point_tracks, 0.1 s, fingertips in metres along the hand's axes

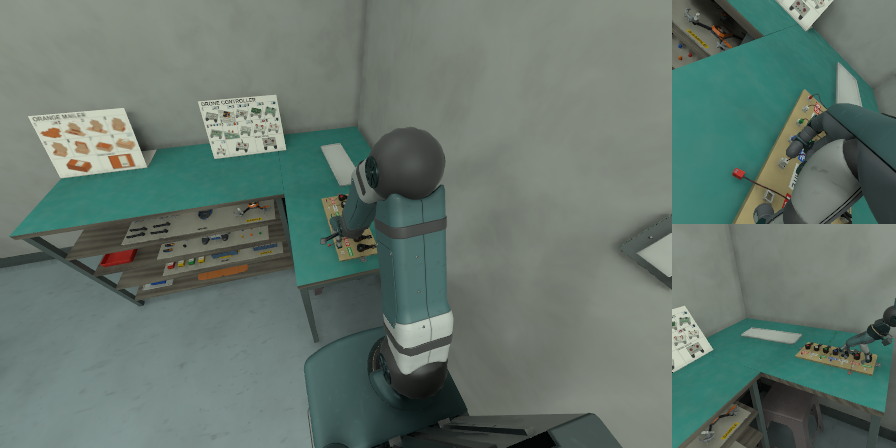R 0 54 871, -3 64 77, -23 -75 62, 35, tips 16 11 116, 16 79 112, 6 44 74. Base. Head -14 49. Camera 746, 0 -66 -75
0: (335.9, 216.4, 0.779)
1: (336.6, 242.6, 0.854)
2: (333.3, 231.3, 0.888)
3 thumb: (0.016, 0.011, 0.116)
4 index: (0.016, 0.079, 0.112)
5 middle: (0.006, 0.044, 0.074)
base: (0.000, 0.000, 0.000)
head: (-0.251, 0.855)

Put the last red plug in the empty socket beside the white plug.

0: (334.1, 219.7, 0.791)
1: (334.4, 244.0, 0.869)
2: (331.9, 235.4, 0.896)
3 thumb: (0.016, 0.022, 0.107)
4 index: (0.017, 0.069, 0.108)
5 middle: (0.006, 0.044, 0.075)
